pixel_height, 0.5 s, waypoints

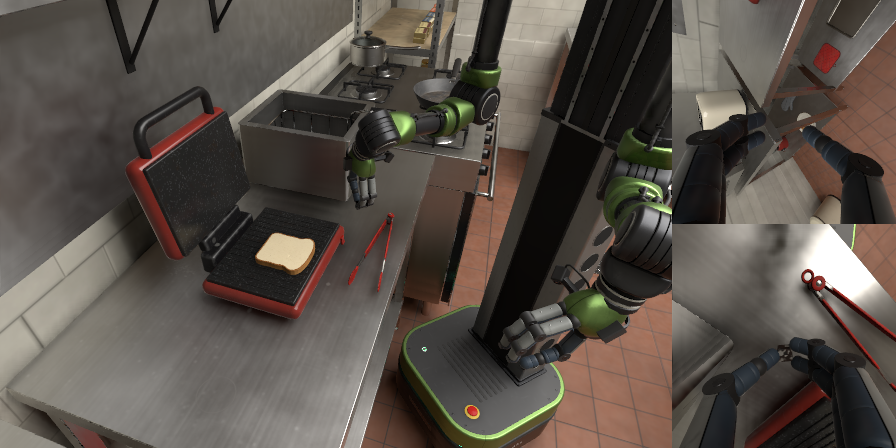R 64 635 905, 0 100 0, 43 0 -90, 11, tips 0 -13 145, 12 15 146, -12 15 146. L 277 540 374, -73 67 -13, 66 75 11, 40, tips 0 29 146, 12 -27 147, -12 -28 147. Camera 703, 0 62 78, 100 -1 0

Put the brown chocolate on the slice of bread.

R348191118500480500489t500505499i500496499m500496499 L521354163500501500501t500499500i500501500m500501500
